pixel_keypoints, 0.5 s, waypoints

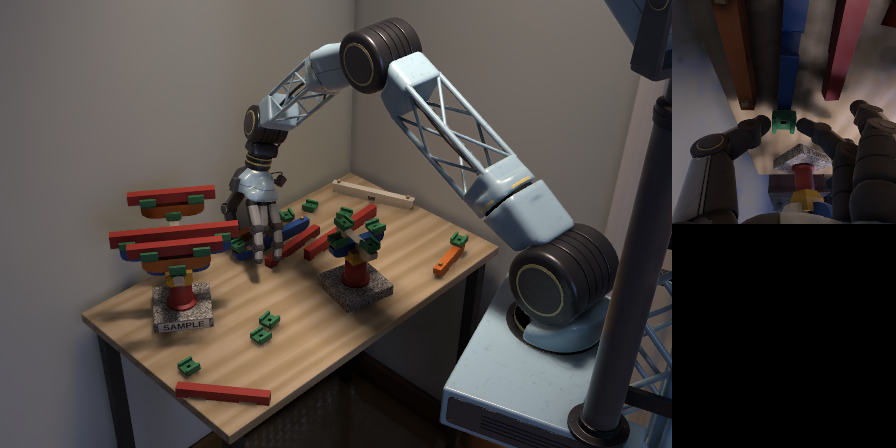R -221 32 2033, -24 92 31, 70 38 -60, 34, tips 0 -30 175, 30 95 176, 0 27 177, -30 96 176. Camera 1226, 1 -83 -56

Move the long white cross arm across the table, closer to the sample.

R439426512420489512437504510t500497501i500524485m500504501r500525485
